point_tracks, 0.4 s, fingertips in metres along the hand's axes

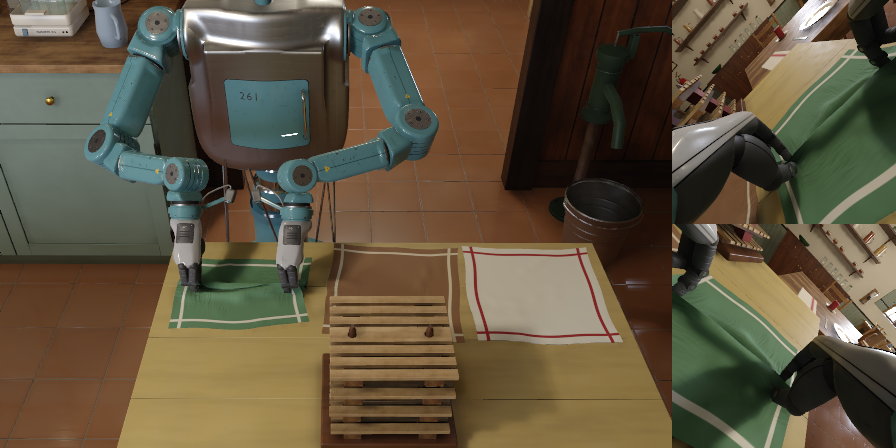R -284 120 1397, 0 78 62, -3 62 -78, 0, tips 16 37 122, 16 58 123, 6 44 66. L -94 123 1395, 0 78 62, 3 -62 78, 0, tips 16 -38 122, 17 -57 123, 7 -44 67. Base. Camera 1779, 0 -78 -62
0: (187.2, 236.8, 1.322)
1: (196.0, 279.0, 1.405)
2: (194.1, 285.8, 1.389)
3 thumb: (0.016, 0.037, 0.122)
4 index: (0.016, 0.058, 0.123)
5 middle: (0.006, 0.044, 0.066)
10: (285.9, 238.3, 1.320)
11: (288.8, 280.5, 1.402)
12: (288.0, 287.3, 1.387)
13 thumb: (0.016, -0.038, 0.122)
14 index: (0.017, -0.057, 0.123)
15 middle: (0.007, -0.044, 0.067)
base: (0.000, 0.000, 0.000)

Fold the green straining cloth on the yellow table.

0: (187.4, 238.4, 1.325)
1: (196.5, 278.7, 1.412)
2: (193.8, 288.5, 1.389)
3 thumb: (0.015, 0.029, 0.124)
4 index: (0.015, 0.065, 0.126)
5 middle: (0.007, 0.044, 0.068)
10: (286.1, 239.9, 1.322)
11: (289.3, 280.2, 1.408)
12: (288.2, 290.0, 1.386)
13 thumb: (0.016, -0.029, 0.124)
14 index: (0.015, -0.065, 0.125)
15 middle: (0.007, -0.044, 0.068)
